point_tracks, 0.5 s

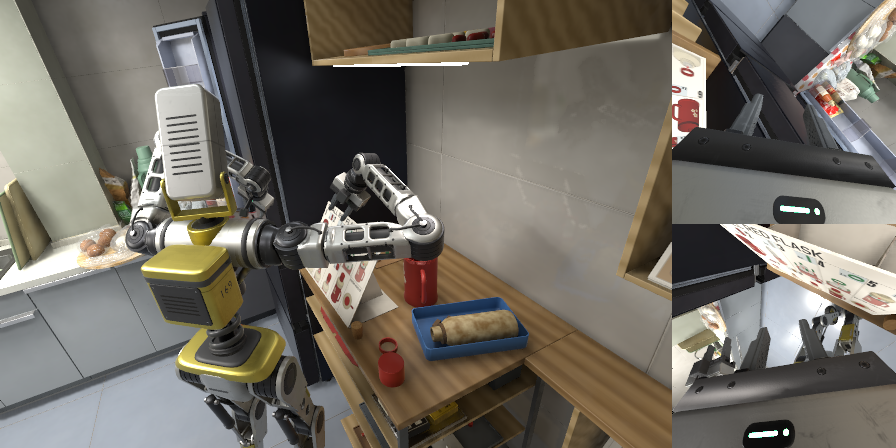R 6 -38 1088, -37 60 70, 71 67 -20, 42. L -284 -55 1191, -26 37 89, -80 -60 2, 58. Base. Camera 1630, -12 -88 -46
0: (352.4, 185.3, 1.004)
1: (330.1, 204.6, 1.094)
2: (343.9, 217.5, 1.082)
10: (255.3, 191.6, 1.084)
11: (244.7, 200.6, 1.192)
12: (262.4, 214.0, 1.191)
base: (0.000, 0.000, 0.000)

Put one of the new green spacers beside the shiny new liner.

0: (352.8, 185.4, 1.003)
1: (330.5, 204.7, 1.093)
2: (344.3, 217.6, 1.081)
10: (255.6, 191.7, 1.084)
11: (244.9, 200.6, 1.192)
12: (262.7, 214.0, 1.190)
base: (0.000, 0.000, 0.088)
